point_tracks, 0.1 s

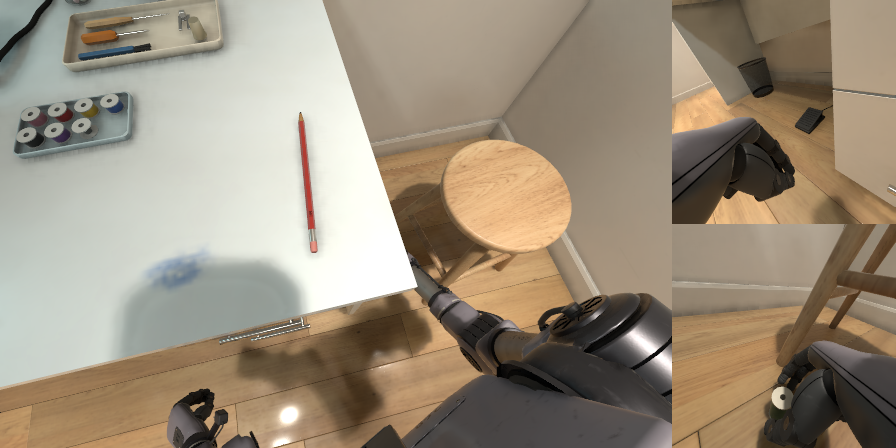R 149 82 1040, -31 6 95, 67 -69 27, 46, tips 15 16 124, 23 77 126, 5 77 125, -11 40 66, -27 38 60. L -307 411 679, 7 6 100, 98 20 -8, 0, tips 15 -42 124, 21 -53 125, 5 -50 125, -12 -41 61, -27 -39 55. Base. Head -35 69. Camera 1034, 0 -36 -93
0: (392.3, 245.8, 0.926)
1: (370.0, 252.0, 1.031)
2: (381.3, 239.0, 1.049)
3: (0.015, 0.016, 0.124)
4: (0.023, 0.077, 0.126)
5: (0.005, 0.077, 0.125)
6: (-0.011, 0.040, 0.066)
7: (-0.027, 0.038, 0.060)
10: (174.6, 428.3, 0.560)
11: (210.3, 396.3, 0.678)
12: (202.5, 394.2, 0.680)
13: (0.015, -0.042, 0.124)
14: (0.021, -0.053, 0.125)
15: (0.005, -0.050, 0.125)
16: (-0.012, -0.041, 0.061)
17: (-0.027, -0.039, 0.055)
base: (0.000, 0.000, 0.000)
head: (-0.610, 1.199)

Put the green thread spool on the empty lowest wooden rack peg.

0: (392.4, 245.9, 0.926)
1: (370.2, 251.9, 1.031)
2: (381.3, 239.4, 1.049)
3: (0.015, 0.018, 0.124)
4: (0.023, 0.075, 0.126)
5: (0.005, 0.076, 0.125)
7: (-0.027, 0.037, 0.060)
10: (174.6, 428.4, 0.560)
11: (210.4, 396.4, 0.678)
12: (202.5, 394.3, 0.680)
13: (0.015, -0.046, 0.123)
14: (0.021, -0.051, 0.125)
15: (0.005, -0.049, 0.125)
16: (-0.011, -0.041, 0.061)
17: (-0.027, -0.038, 0.055)
